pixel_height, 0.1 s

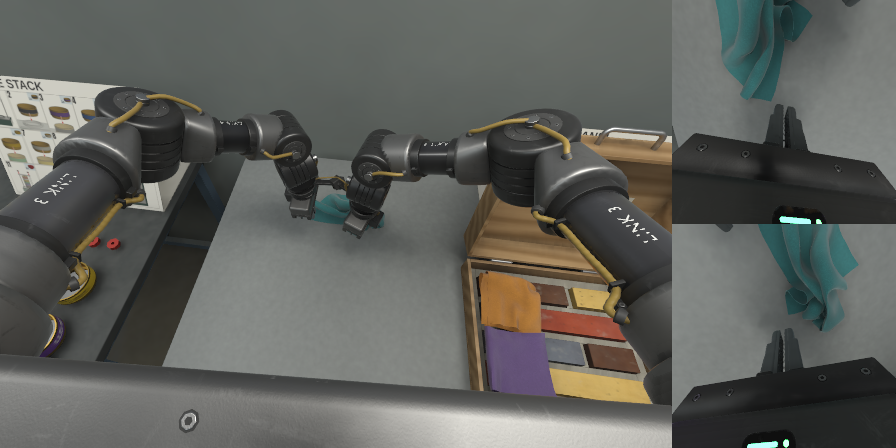R 59 690 432, -3 98 18, 49 -14 86, 5. L -67 690 479, 8 99 14, -16 15 -98, 4. Base. Head 4 57. Camera 778, 0 84 54, 100 0 0

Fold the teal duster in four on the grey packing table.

R356225063504502502495 L311209063504498498496 B500500500 E501501
